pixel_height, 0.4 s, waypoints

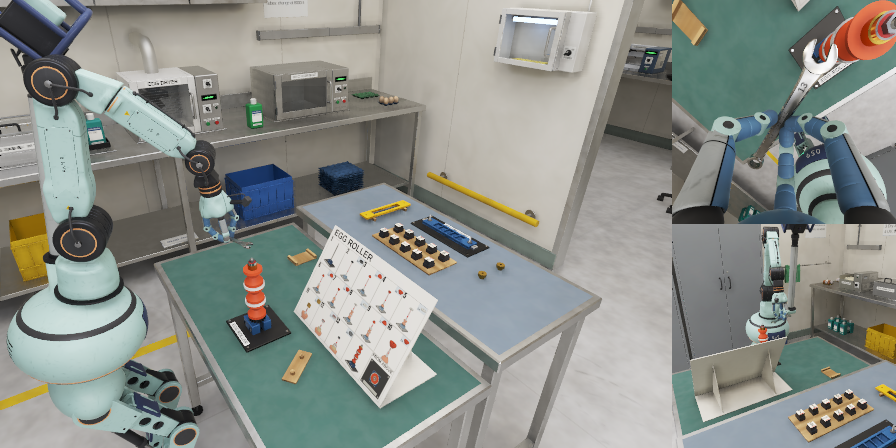R -308 651 1099, 13 99 8, -56 14 -82, 6, tips 0 -17 146, 5 6 142, -5 7 142. Base. Camera 902, 1 48 88, 100 -1 0

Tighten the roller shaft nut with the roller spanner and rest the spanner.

R240237221490417497498t500522488i484487487m517486486 B499500500
